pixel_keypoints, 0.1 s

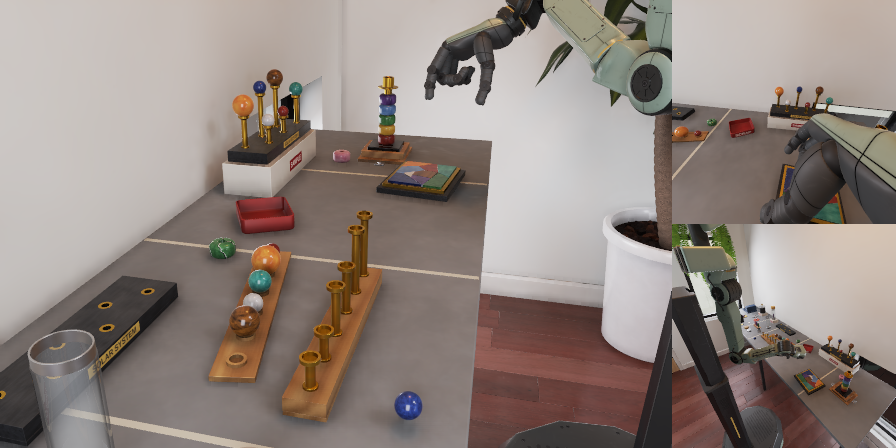R 235 -257 1204, -23 97 -5, -87 -19 45, 57, tips 19 4 149, 20 108 150, 8 52 90, -14 49 79. Base. Camera 452, 0 -92 -38

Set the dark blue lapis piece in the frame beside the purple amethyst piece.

done
